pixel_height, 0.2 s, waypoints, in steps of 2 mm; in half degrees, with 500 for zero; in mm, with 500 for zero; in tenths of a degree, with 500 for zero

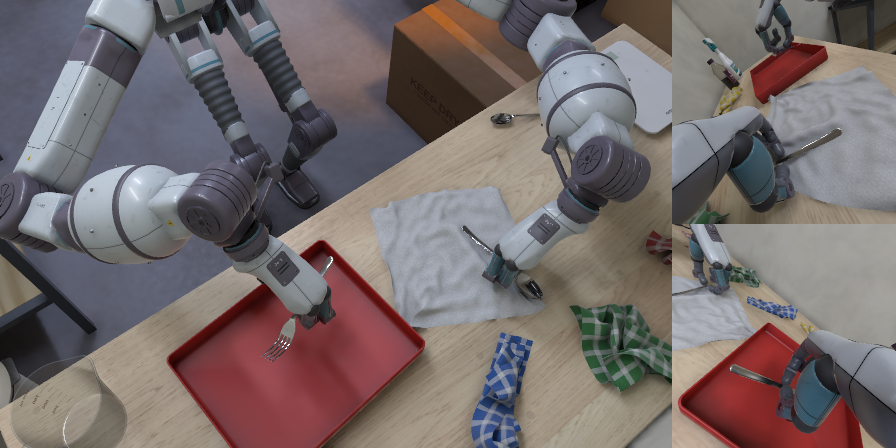R -55 870 350, 0 100 0, 74 0 -67, 0, tips 23 46 133, 28 66 135, 9 55 83. L 305 934 449, 0 100 0, 77 -1 64, 5, tips 24 -40 134, 26 -76 136, 9 -54 93. Base. Camera 1790, 0 87 50, 100 0 0

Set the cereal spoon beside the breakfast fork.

R301307460t501504498i501497498m500500500 L508268428500500500495t500495500i501505500m500500500 B500500500
